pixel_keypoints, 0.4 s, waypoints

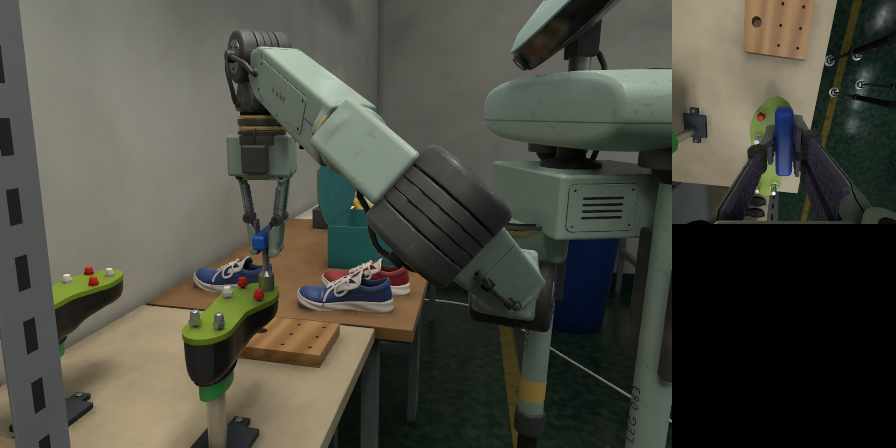R -99 24 729, 0 98 21, 99 2 -13, 16. Camera 420, 0 -98 -21

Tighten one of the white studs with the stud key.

R426396501426522508432527491
